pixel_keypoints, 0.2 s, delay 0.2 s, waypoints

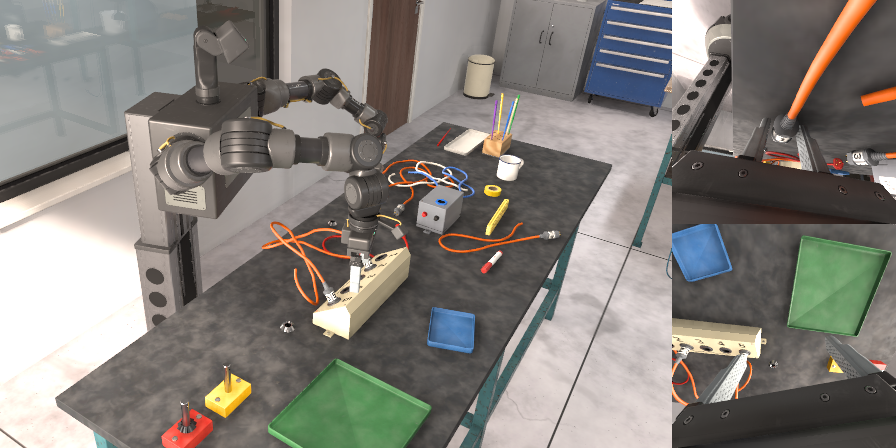R 54 108 1397, -5 86 51, -22 49 -84, 110. L 95 -118 2316, -26 95 -16, 94 21 -27, 37. Base. Camera 1091, 4 -86 -51

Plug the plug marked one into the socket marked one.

R526502499 L532405499527451501522449497 B500500500
